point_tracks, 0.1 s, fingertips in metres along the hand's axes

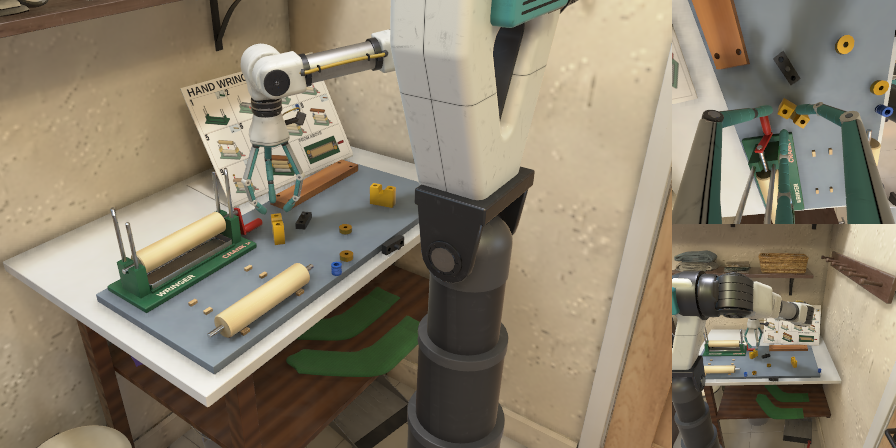R -130 -41 1329, 2 87 50, 20 49 -85, 41, tips 0 -27 199, 23 13 200, -23 13 200. Base. Camera 706, -3 -87 -49
0: (269.2, 150.7, 1.269)
1: (271.5, 196.9, 1.355)
2: (274.9, 210.2, 1.303)
3 thumb: (0.000, -0.027, 0.199)
4 index: (0.023, 0.013, 0.200)
5 middle: (-0.023, 0.013, 0.200)
base: (0.000, 0.000, 0.000)

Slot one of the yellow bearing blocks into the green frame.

0: (269.7, 153.3, 1.274)
1: (272.7, 199.3, 1.359)
2: (276.0, 212.6, 1.307)
4 index: (0.024, 0.014, 0.200)
5 middle: (-0.022, 0.013, 0.200)
